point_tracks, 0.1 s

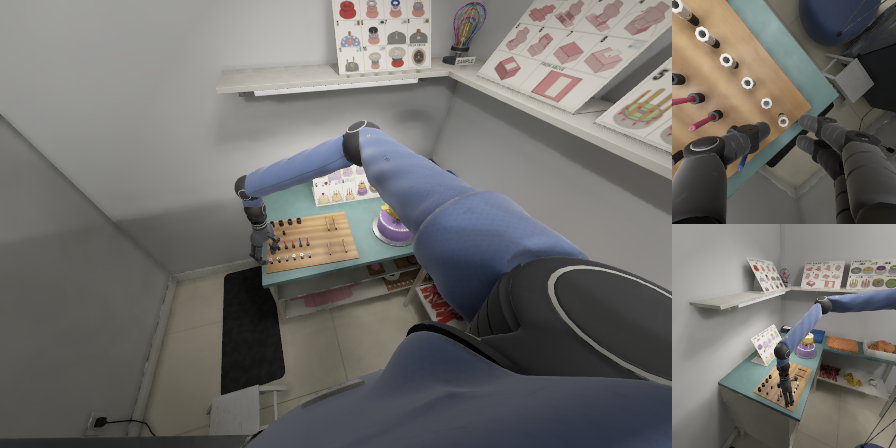R -309 142 1020, -1 76 65, -54 55 -64, 35, tips 0 -29 176, 15 28 178, -15 28 178. Base. Camera 909, 0 -68 -73
0: (261.8, 235.1, 0.942)
1: (271.6, 250.4, 1.038)
2: (262.7, 258.1, 1.003)
3: (0.000, -0.029, 0.176)
4: (0.015, 0.028, 0.178)
5: (-0.015, 0.028, 0.178)
base: (0.000, 0.000, 0.000)

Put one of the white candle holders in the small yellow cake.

0: (261.8, 235.6, 0.945)
1: (271.2, 251.1, 1.039)
2: (263.2, 258.1, 1.007)
3: (0.000, -0.025, 0.176)
4: (0.015, 0.023, 0.178)
5: (-0.015, 0.023, 0.178)
